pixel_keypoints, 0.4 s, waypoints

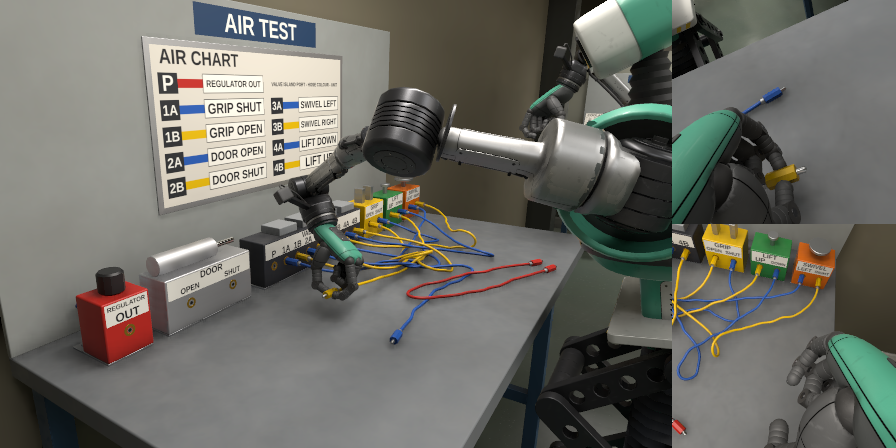R 526 -219 1249, -7 98 -18, -65 9 75, 20, tips 16 22 106, 17 72 108, 6 43 74, -10 40 66, -22 40 59. L -10 137 892, -19 98 2, -85 -18 50, 1, tips 17 -35 106, 19 -57 107, 6 -45 62, -10 -42 56, -22 -42 51. Base. Camera 404, 0 -96 -27

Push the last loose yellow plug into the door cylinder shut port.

R704305500713367498696373502t500499500i500500500m500500500r500500500l500500500 L474540360452642378460650373t504478486i505522485m500500500r500500500l500500500 B500500500
